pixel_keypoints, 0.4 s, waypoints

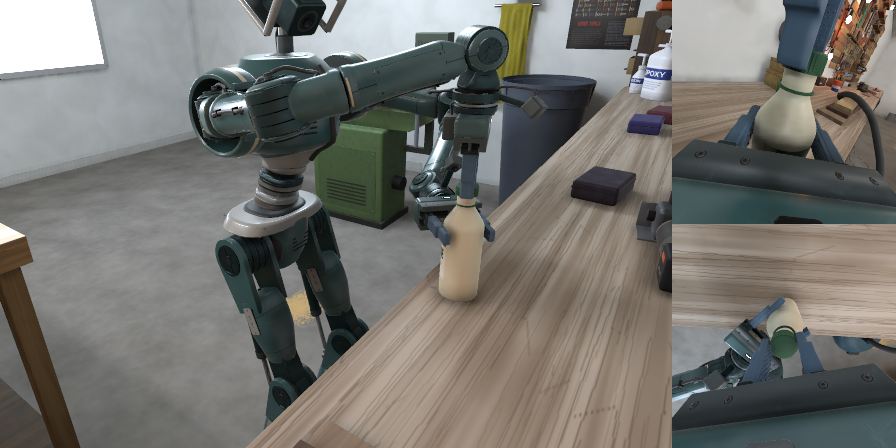R 213 -61 764, 3 91 42, -33 41 -85, 34. L 216 18 782, 13 42 -90, -99 7 -11, 65. Camera 460, -2 -91 -41

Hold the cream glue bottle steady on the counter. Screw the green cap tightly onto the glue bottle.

R637335502631443483630449521 L605473500607518501650512499
